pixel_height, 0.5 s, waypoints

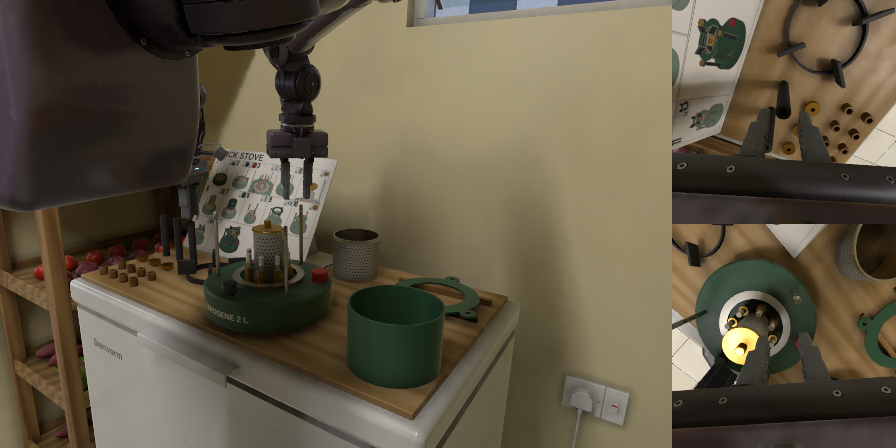R -75 169 889, -3 100 8, 95 0 30, 30. L -351 259 1085, 0 100 0, -25 0 -97, 29. Base. Camera 407, 0 25 97, 100 -2 0

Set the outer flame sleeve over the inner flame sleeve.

R368205187529545503500 L189210148 B500500500
